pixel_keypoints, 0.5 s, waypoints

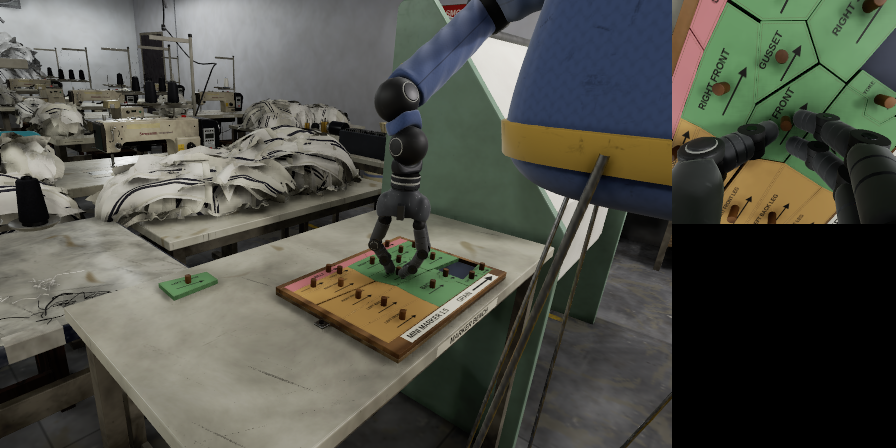R 137 92 917, -3 94 33, 96 12 -24, 11, tips 0 -17 177, 15 19 179, -15 13 177. Base. Camera 427, 5 -94 -33

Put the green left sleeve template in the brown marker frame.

R559462484546539487565543485t500496500i500501500m500508501
